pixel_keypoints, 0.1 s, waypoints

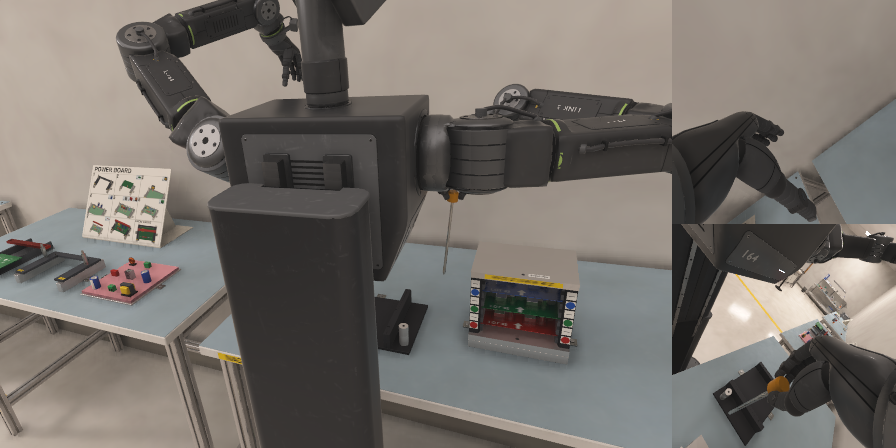R 240 -62 917, -4 92 40, -100 -6 4, 16, tips 13 24 104, 17 53 106, 3 53 105, -11 46 102, -23 49 92. L -111 -378 1177, 9 91 40, -36 41 -84, 81, tips 13 10 103, 18 -89 104, 3 -89 105, -11 -90 102, -24 -88 86. Base. Camera 1559, -9 -91 -40

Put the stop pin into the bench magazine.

R668334451662426454651424461t501506499i500497499m500498499r500500500l500500500 L451210500448288500465280500 B500500500
